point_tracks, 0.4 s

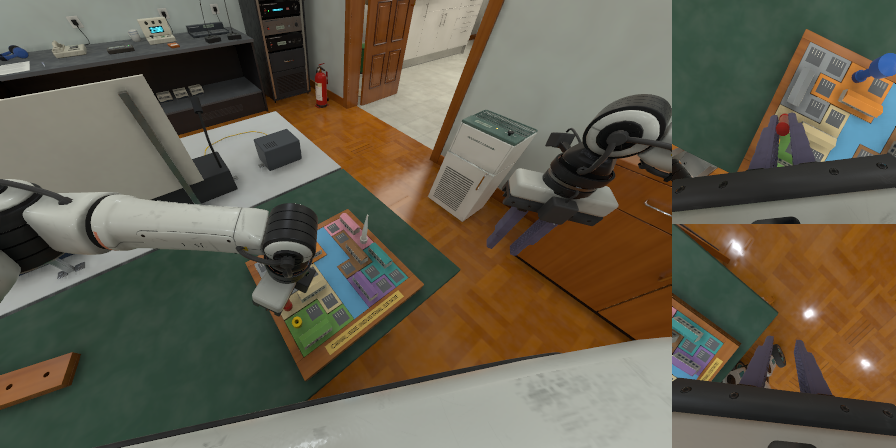R 357 44 477, 0 63 77, 92 30 -25, 34. L -114 155 484, -23 55 80, 35 -72 60, 16. Base. Camera 1344, 0 -63 -77
0: (543.3, 204.2, 0.384)
1: (488.9, 239.5, 0.483)
2: (517.2, 247.7, 0.470)
10: (285.1, 274.2, 0.388)
11: (286.1, 287.2, 0.495)
12: (278.0, 302.3, 0.474)
base: (0.000, 0.000, 0.000)

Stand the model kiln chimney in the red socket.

0: (543.4, 204.3, 0.384)
1: (489.0, 239.6, 0.484)
2: (517.2, 247.7, 0.470)
10: (285.9, 276.6, 0.395)
11: (285.1, 292.0, 0.497)
12: (280.6, 300.5, 0.485)
base: (0.000, 0.000, 0.001)
